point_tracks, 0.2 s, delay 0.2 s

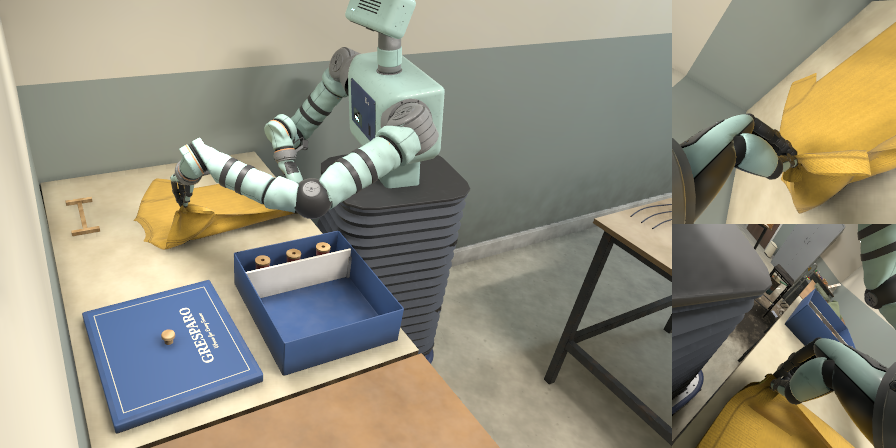R -118 -67 1653, -7 85 52, 41 50 -76, 0, tips 15 35 103, 18 46 105, 5 43 103. L -396 -55 1505, -8 83 55, 72 43 -55, 0, tips 14 -35 103, 19 -44 105, 6 -42 104. Base. Camera 923, 8 -83 -55
0: (295.3, 161.5, 1.590)
1: (292.6, 197.9, 1.661)
2: (295.1, 201.2, 1.645)
3: (0.015, 0.035, 0.103)
4: (0.018, 0.046, 0.105)
5: (0.005, 0.043, 0.103)
10: (179.6, 160.9, 1.439)
11: (184.8, 203.5, 1.500)
12: (180.4, 200.4, 1.510)
13: (0.014, -0.035, 0.103)
14: (0.019, -0.044, 0.105)
15: (0.006, -0.042, 0.104)
base: (0.000, 0.000, 0.000)

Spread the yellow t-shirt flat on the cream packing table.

0: (292.8, 159.3, 1.604)
1: (291.0, 196.2, 1.671)
2: (293.5, 199.2, 1.656)
3: (0.018, 0.064, 0.086)
4: (0.016, 0.023, 0.093)
5: (0.004, 0.036, 0.099)
10: (177.8, 163.7, 1.469)
11: (182.9, 205.4, 1.529)
12: (178.6, 202.3, 1.540)
13: (0.018, -0.065, 0.085)
14: (0.015, -0.021, 0.093)
15: (0.005, -0.034, 0.099)
